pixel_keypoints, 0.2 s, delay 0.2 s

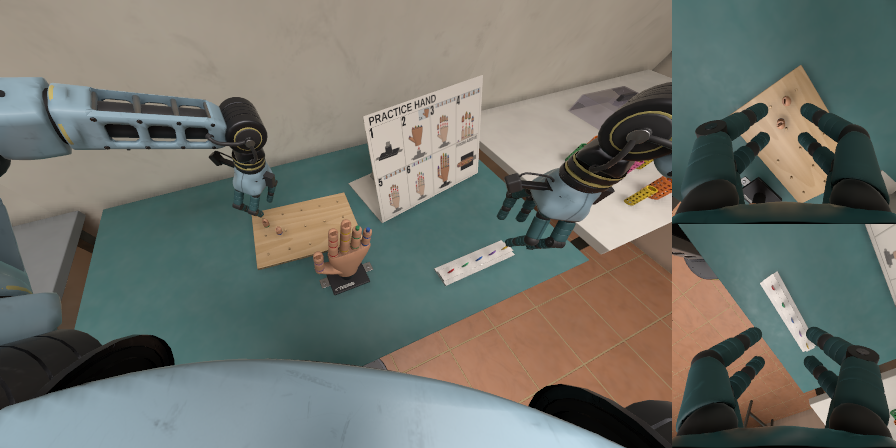R 351 9 432, 0 55 83, 14 -83 55, 45, tips 19 -31 131, 19 31 131, -19 31 131, -19 -31 131. L -195 -53 563, -18 50 85, 31 -79 53, 33, tips 19 25 131, 19 -24 131, -19 -24 131, -19 24 131. Base. Camera 566, 0 -55 -83

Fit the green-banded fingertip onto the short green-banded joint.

R734441501685528501675485501t500499500i500501500m500501500r500500500 L416443612425473590416490603i500499500m500500500r500499500 B500500500
